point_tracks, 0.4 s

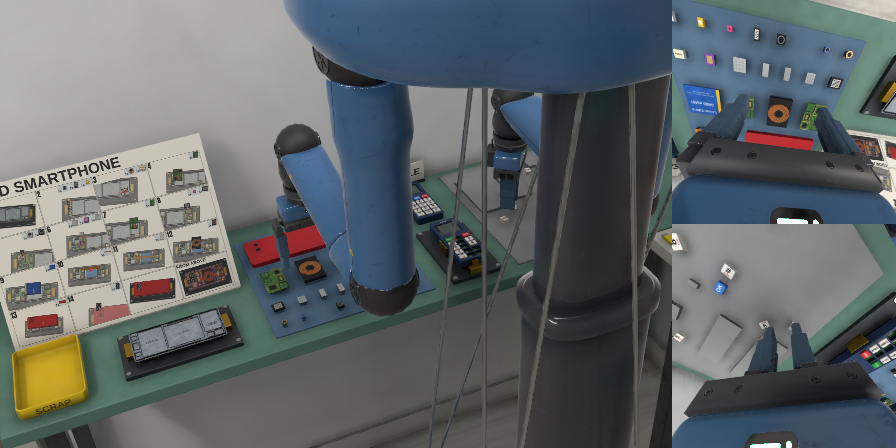R 346 -51 1697, 9 82 57, -33 56 -76, 23. L -44 51 1553, 9 82 57, -94 26 -23, 94. Base. Camera 1006, -9 -82 -57
0: (509.8, 145.3, 1.629)
1: (510.0, 191.8, 1.713)
2: (506.2, 203.4, 1.680)
10: (303.6, 196.2, 1.485)
11: (281.4, 259.5, 1.540)
12: (340.2, 242.6, 1.566)
base: (0.000, 0.000, 0.000)

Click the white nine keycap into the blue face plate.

0: (515.3, 143.7, 1.655)
1: (513.5, 189.4, 1.741)
2: (513.5, 201.1, 1.706)
10: (303.8, 196.1, 1.485)
11: (281.5, 259.4, 1.540)
12: (340.3, 242.4, 1.566)
